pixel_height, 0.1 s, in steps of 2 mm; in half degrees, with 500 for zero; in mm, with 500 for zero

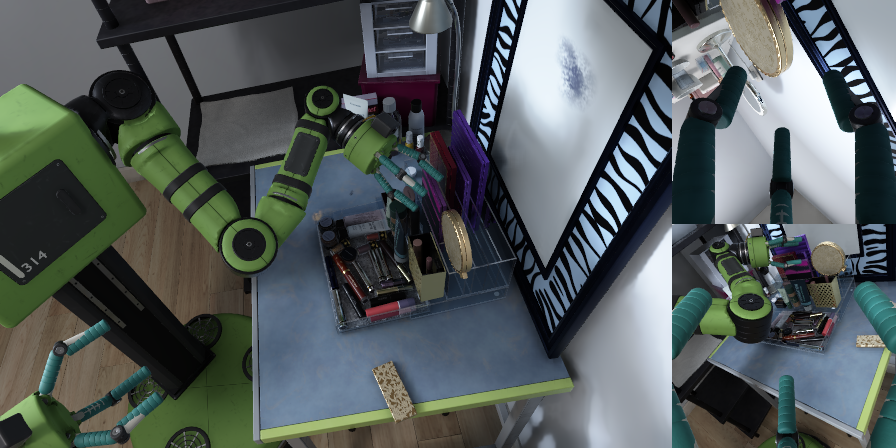R -296 488 206, 73 7 68, 68 -14 -72, 102. L 62 607 530, 70 35 -62, 69 -10 72, 62. Camera 1619, -11 78 61, 99 14 0

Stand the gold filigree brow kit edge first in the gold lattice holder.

R138362566 L407217497527534481500
